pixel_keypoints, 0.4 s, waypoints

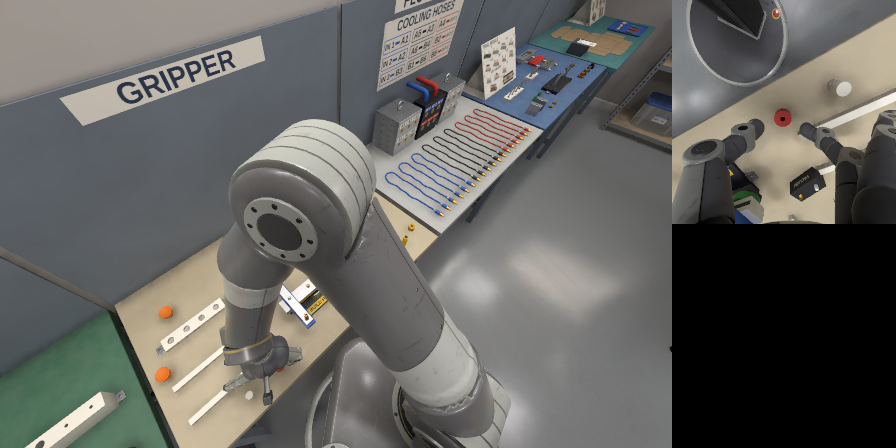R -167 382 729, 1 60 80, -98 17 -12, 48, tips 0 -39 176, 30 122 160, 0 32 178, -30 121 160. Base. Camera 1725, 0 -59 -80

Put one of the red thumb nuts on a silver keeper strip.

R430693511447704508431710511t500509498i500502498m500491498r500502498 B500500500
